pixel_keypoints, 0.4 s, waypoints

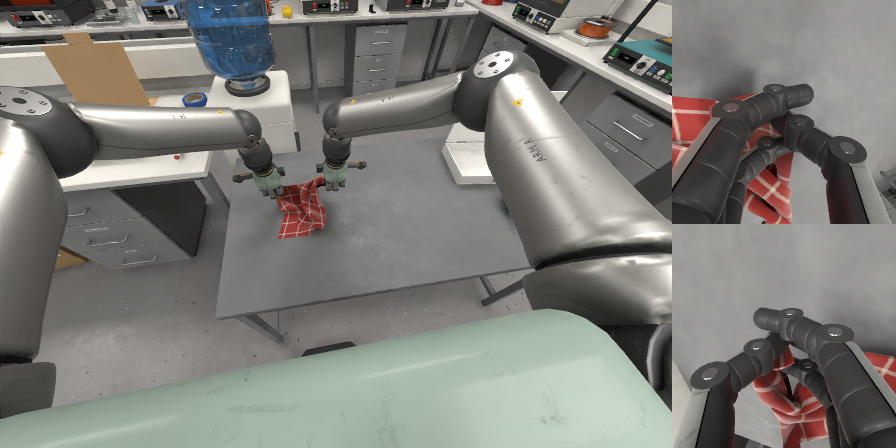R -8 -146 795, -5 26 97, 16 96 -25, 0, tips 0 -6 143, 23 -12 141, 0 11 149, -23 0 144. L -212 -119 775, -5 26 96, -16 -96 25, 0, tips 0 -2 142, 23 12 140, 0 -15 148, -23 7 141. Base. Head -10 55. Camera 1428, 0 -57 -82

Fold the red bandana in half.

R497411545495432539496439539t500520488i500500500m500480491r500492496 L432421547439441540439449541t500483489i500501500m500520492r500502499 B500500500
